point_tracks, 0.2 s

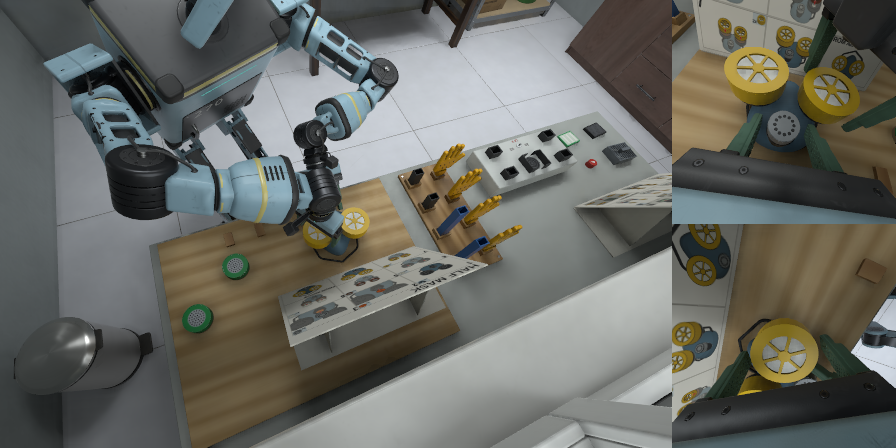R -48 20 811, -8 43 90, -82 -55 19, 96. L -22 -43 865, 22 93 29, -93 30 -23, 60. Base. Camera 839, 8 -43 -90
0: (318.7, 209.5, 0.703)
1: (334.8, 242.7, 0.800)
2: (299.9, 218.7, 0.822)
10: (317.0, 166.5, 0.830)
11: (314.1, 211.9, 0.856)
12: (340.1, 203.9, 0.874)
base: (0.000, 0.000, 0.000)

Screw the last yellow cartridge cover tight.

0: (318.9, 206.6, 0.691)
1: (335.2, 240.7, 0.788)
2: (299.8, 216.4, 0.809)
10: (315.9, 161.3, 0.825)
11: (313.0, 207.0, 0.851)
12: (339.1, 199.1, 0.869)
